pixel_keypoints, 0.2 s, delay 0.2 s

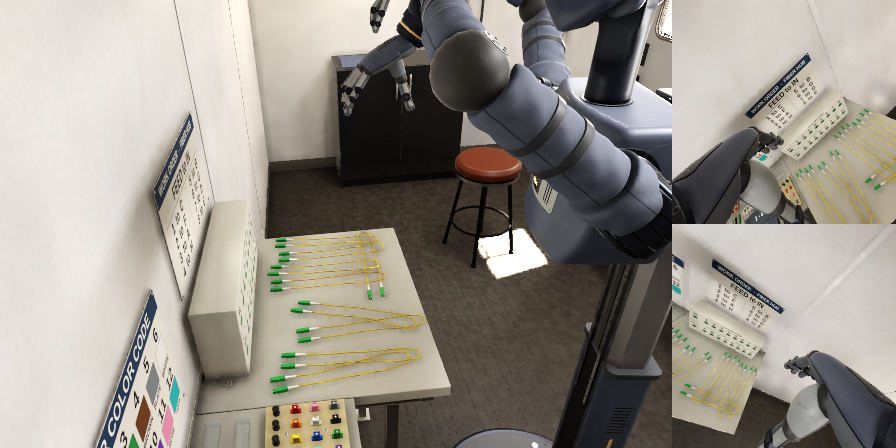R 154 -474 1192, 5 85 53, -100 1 8, 96, tips 15 -12 123, 21 106 124, 4 106 125, -13 107 122, -28 104 102. L 83 -228 957, 5 85 53, 100 -1 -8, 96, tips 15 12 123, 21 -106 124, 4 -106 125, -13 -107 122, -28 -104 102. Base. Camera 1787, -5 -85 -53

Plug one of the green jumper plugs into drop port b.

R565131498588203498540205498 L543225498574321499513323498 B500500631
